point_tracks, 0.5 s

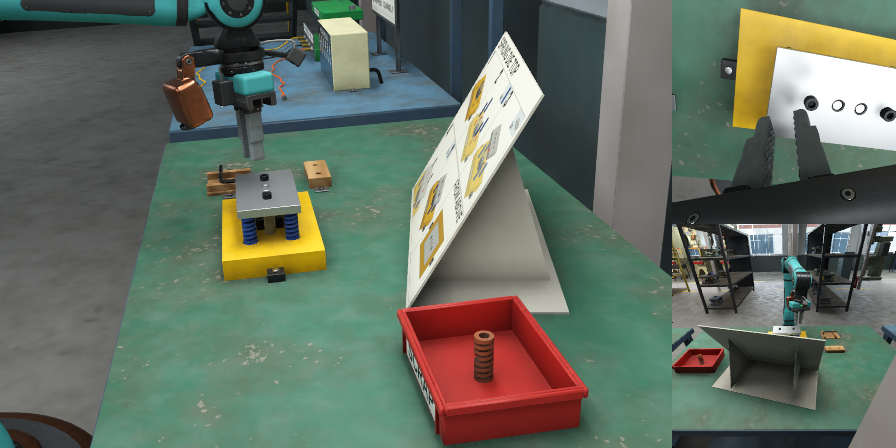R -127 -112 1181, 9 94 33, 51 24 -83, 18. Camera 465, -6 -92 -38
0: (241.8, 70.6, 1.141)
1: (246.8, 147.6, 1.197)
2: (257.3, 151.8, 1.165)

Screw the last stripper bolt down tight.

0: (206.9, 60.4, 1.220)
1: (218.8, 135.2, 1.263)
2: (234.7, 133.3, 1.238)
